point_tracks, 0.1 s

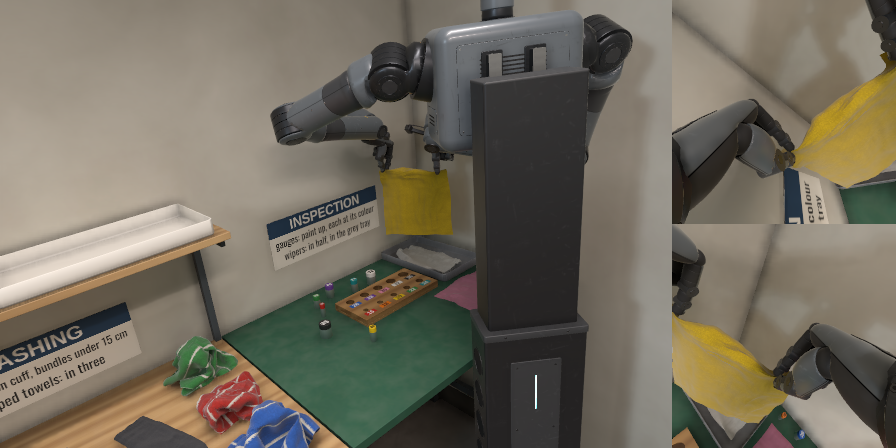R 329 -181 1544, 3 86 51, 47 -46 75, 0, tips 15 33 124, 23 46 124, 6 45 63, -14 43 56. L 168 -197 1649, 10 87 49, -56 45 -69, 0, tips 17 -33 123, 24 -48 124, 6 -45 63, -14 -43 57. Base. Camera 770, -13 -93 -34
0: (440.6, 130.9, 1.483)
1: (436.5, 167.9, 1.537)
2: (438.4, 165.5, 1.552)
3: (0.015, 0.033, 0.124)
4: (0.023, 0.046, 0.124)
5: (0.006, 0.045, 0.063)
6: (-0.014, 0.043, 0.056)
10: (382.1, 132.1, 1.591)
11: (382.5, 166.7, 1.642)
12: (385.3, 164.6, 1.656)
13: (0.017, -0.033, 0.123)
14: (0.024, -0.048, 0.124)
15: (0.006, -0.045, 0.063)
16: (-0.014, -0.043, 0.057)
base: (0.000, 0.000, 0.000)

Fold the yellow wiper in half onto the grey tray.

0: (445.4, 127.0, 1.488)
1: (440.4, 163.5, 1.545)
2: (442.7, 161.2, 1.559)
3: (0.017, 0.042, 0.122)
4: (0.022, 0.038, 0.120)
6: (-0.013, 0.042, 0.057)
10: (388.1, 127.1, 1.608)
11: (388.4, 161.3, 1.661)
12: (391.5, 159.2, 1.674)
13: (0.017, -0.039, 0.121)
14: (0.023, -0.042, 0.121)
16: (-0.013, -0.043, 0.056)
